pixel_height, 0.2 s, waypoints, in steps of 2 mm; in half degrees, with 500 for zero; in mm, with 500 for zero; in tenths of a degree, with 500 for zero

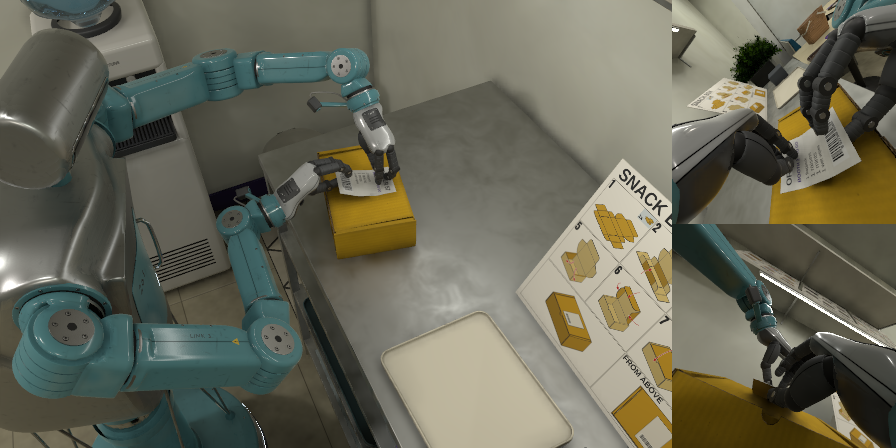R -65 831 900, 74 43 52, 49 -87 1, 20, tips 16 29 124, 21 64 125, 4 64 126. L 17 850 913, 7 99 -13, -47 15 87, 0, tips 13 -42 121, 23 -50 125, 3 -49 124. Base. Camera 1788, -6 73 68, 100 8 0

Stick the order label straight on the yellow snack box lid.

R337176479500500499501t500500500i500500500m500500500 L380177466501500501500t499500501i500501500m500498502 B500500500
